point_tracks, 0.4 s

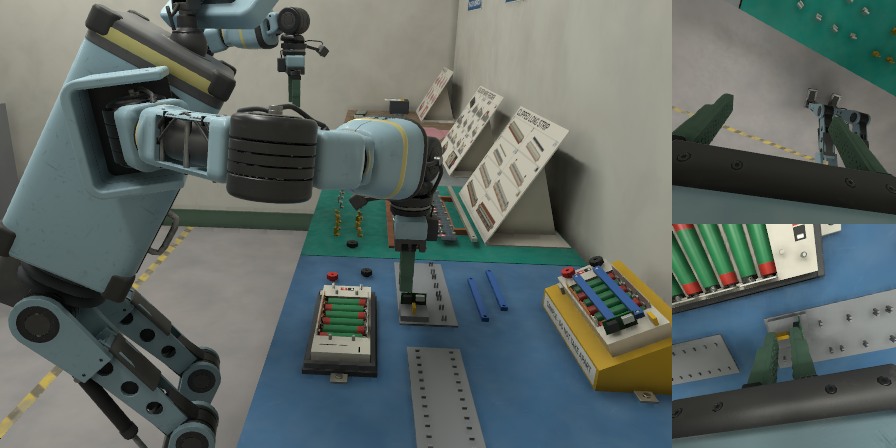R 115 94 938, -2 95 32, 7 -32 94, 15. L -116 -343 1577, -2 95 32, 16 32 -93, 110. Base. Camera 1257, 2 -95 -32
0: (409.0, 210.9, 0.900)
1: (405.3, 284.6, 0.922)
2: (404.3, 275.8, 0.955)
10: (293.0, 54.4, 1.538)
11: (295.4, 102.3, 1.516)
12: (291.1, 96.7, 1.638)
base: (0.000, 0.000, 0.000)

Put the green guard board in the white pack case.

0: (425.2, 215.7, 0.921)
1: (421.5, 287.6, 0.944)
2: (420.0, 278.8, 0.977)
